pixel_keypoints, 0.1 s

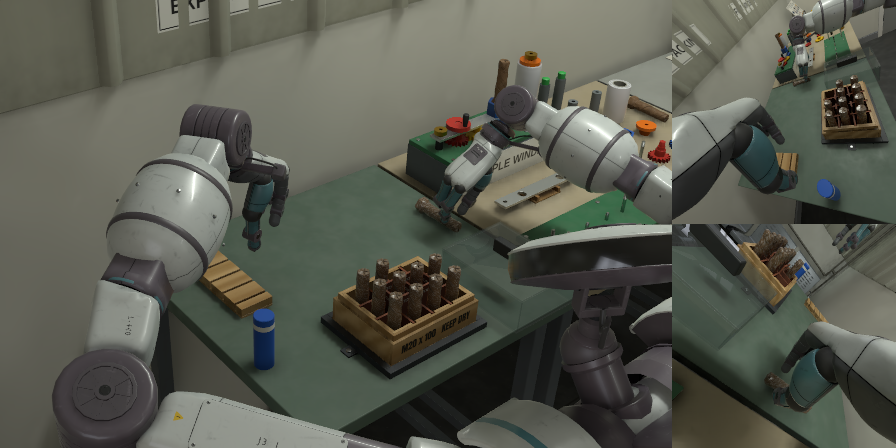R 248 -26 2031, -20 71 67, -76 32 -57, 18, tips 21 31 153, 23 84 155, 9 55 93. L -116 6 1578, -4 84 55, -37 50 -79, 34, tips 21 -20 153, 21 -95 155, 9 -54 93. Base. Camera 1126, 3 -84 -55

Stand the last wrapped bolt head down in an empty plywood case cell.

R631430507619490505610497507t500505500i501493500m500500500 L428409500t500500500i500501500m500500500 B500500500
